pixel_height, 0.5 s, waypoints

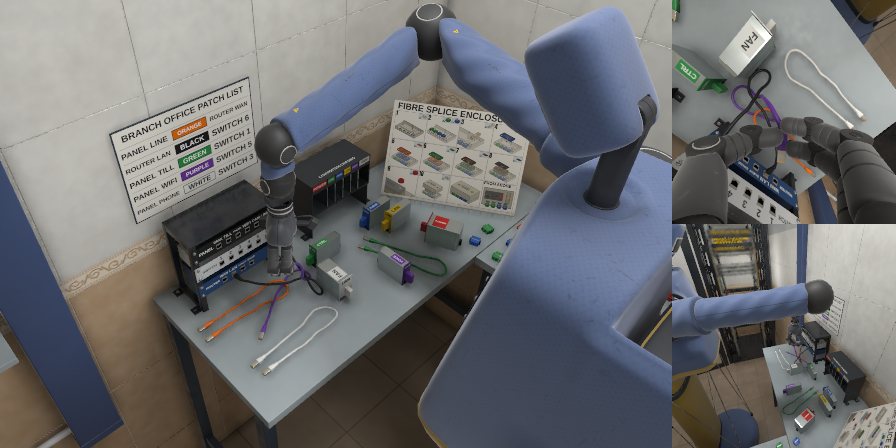R -120 1049 1003, 1 100 -1, -10 -1 -99, 0, tips 0 -13 159, 15 5 160, -15 13 160. Base. Camera 1205, 0 67 74, 100 -1 0

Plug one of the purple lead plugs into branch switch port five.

R276254141501572493500t500515490i500489492m500487493 B500500500
